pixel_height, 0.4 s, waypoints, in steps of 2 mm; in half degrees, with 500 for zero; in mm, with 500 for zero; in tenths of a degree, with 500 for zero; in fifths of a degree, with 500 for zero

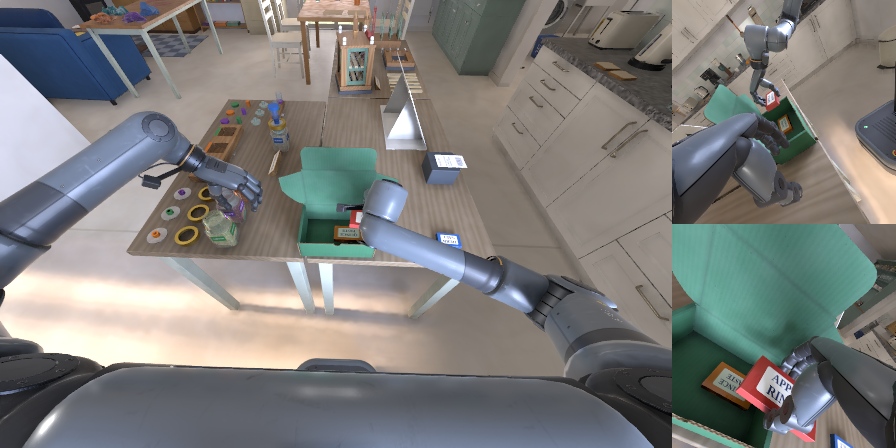R 96 525 406, 1 100 1, 12 -1 99, 53, tips 17 7 124, 26 76 125, 6 77 125, -15 77 121. L -250 447 385, 1 100 0, -100 1 -4, 52, tips 17 -13 123, 27 -81 125, 6 -81 125, -16 -81 121. Base. Head 2 54. Camera 1482, 0 81 59, 100 0 0

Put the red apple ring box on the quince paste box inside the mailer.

R343219457500499501485t501510500i499493499m500497500r500500500 L240204518500499500499t500501500i500500500m500500500r500500500 B500500500 E500500
